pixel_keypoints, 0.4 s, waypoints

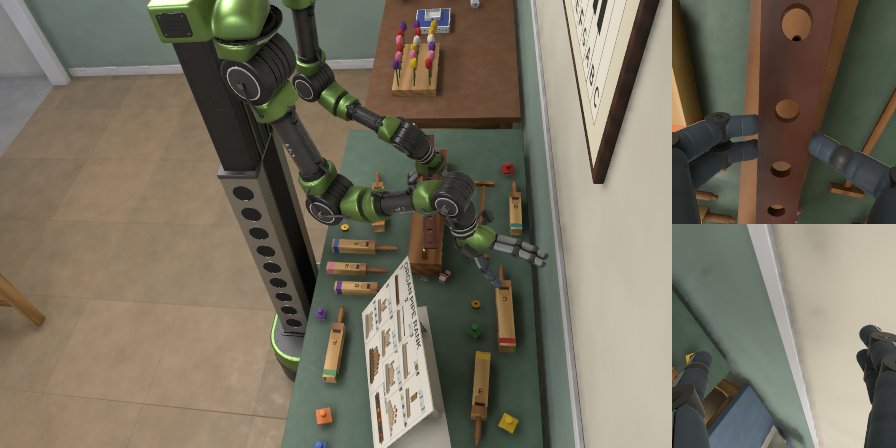R 394 102 1245, 80 59 7, 38 -42 -82, 126, tips 0 -75 146, 12 74 147, -12 74 147. L 299 -112 1835, 10 62 78, 99 1 -13, 34, tips 0 26 129, 12 -25 130, -12 -25 130. Base. Camera 1481, -14 -64 -76

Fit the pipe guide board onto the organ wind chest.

R635520500i500500500m500500500 L591409499597448500585447500t500487495i500512495m500512495 B500500500
